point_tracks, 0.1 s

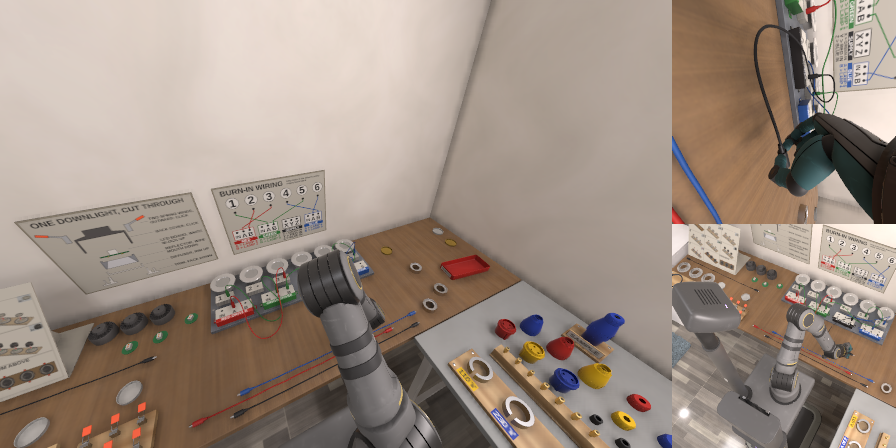R 116 308 818, 46 53 71, -53 -48 70, 1, tips 15 30 89, 16 50 90, 5 37 53. Base. Camera 757, 0 -82 -57
0: (353.4, 297.9, 0.732)
1: (368.5, 309.5, 0.810)
2: (364.8, 305.2, 0.825)
3: (0.015, 0.030, 0.089)
4: (0.016, 0.050, 0.090)
5: (0.005, 0.037, 0.053)
base: (0.000, 0.000, 0.000)

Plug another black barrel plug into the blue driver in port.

0: (353.7, 296.4, 0.727)
1: (368.7, 308.1, 0.806)
2: (365.3, 304.1, 0.820)
3: (0.015, 0.037, 0.086)
4: (0.016, 0.043, 0.087)
5: (0.005, 0.038, 0.052)
